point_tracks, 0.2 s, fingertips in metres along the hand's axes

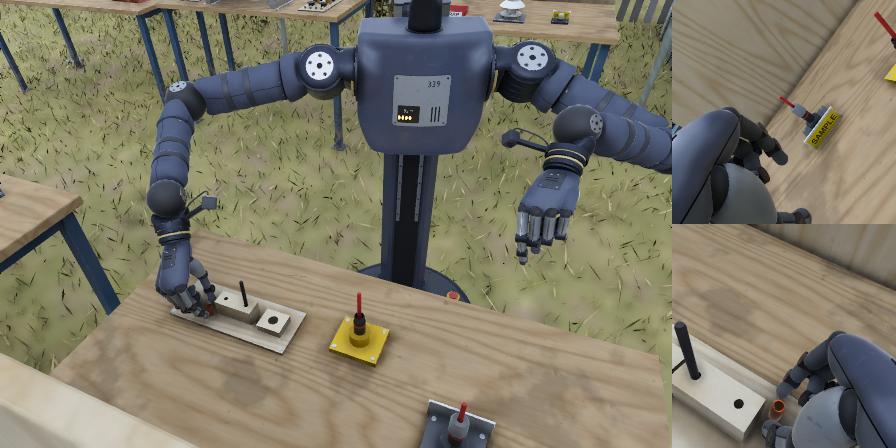R -251 159 881, 43 75 50, -21 63 -75, 12, tips 15 28 124, 15 66 125, 6 44 74, -10 40 65, -21 39 59. L 321 45 745, -1 95 31, 65 -23 72, 28, tips 15 -17 125, 15 -76 125, 6 -43 74, -10 -40 66, -21 -39 59. Base. Camera 705, -4 -77 -64
0: (168.7, 260.7, 0.821)
1: (210.0, 298.0, 0.893)
2: (203.0, 310.4, 0.869)
3 thumb: (0.015, 0.028, 0.124)
4 index: (0.015, 0.066, 0.125)
5 middle: (0.006, 0.044, 0.074)
6 ring: (-0.010, 0.040, 0.065)
7 little: (-0.021, 0.039, 0.059)
10: (539.5, 179.1, 0.707)
11: (533.6, 246.3, 0.762)
12: (523.7, 254.3, 0.727)
13 thumb: (0.015, -0.017, 0.125)
14 index: (0.015, -0.076, 0.125)
15 middle: (0.006, -0.043, 0.074)
16 ring: (-0.010, -0.040, 0.066)
17 little: (-0.021, -0.039, 0.059)
base: (0.000, 0.000, 0.000)

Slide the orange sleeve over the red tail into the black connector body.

0: (168.9, 260.5, 0.821)
1: (210.2, 297.8, 0.893)
2: (203.0, 310.3, 0.869)
3 thumb: (0.015, 0.027, 0.124)
6 ring: (-0.009, 0.040, 0.065)
7 little: (-0.022, 0.040, 0.059)
10: (539.6, 178.9, 0.707)
11: (533.7, 246.1, 0.762)
12: (523.8, 254.1, 0.728)
13 thumb: (0.015, -0.016, 0.124)
15 middle: (0.006, -0.044, 0.073)
